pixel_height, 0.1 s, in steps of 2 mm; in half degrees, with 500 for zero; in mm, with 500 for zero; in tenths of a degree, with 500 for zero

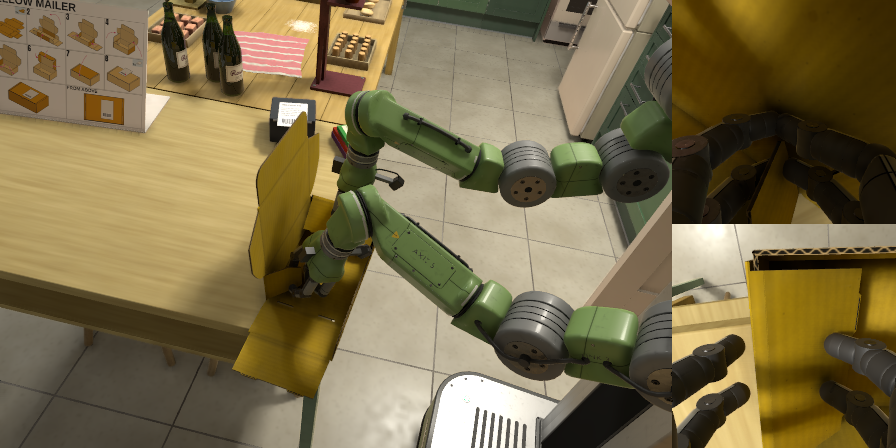R 89 694 740, -5 100 2, -31 0 -95, 51, tips 19 -33 147, 18 34 146, -18 33 146, -18 -33 147. L -2 739 583, -36 92 15, 28 26 -92, 0, tips 18 0 142, 18 -9 144, -18 -8 146, -18 6 146. Base. Camera 1538, 6 70 71, 100 -9 0

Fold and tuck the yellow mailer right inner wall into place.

R348217418503499504495t500505500i500501500m500495500r500505500 L302292386497501499500t501489494i500528486m500526484r500472483
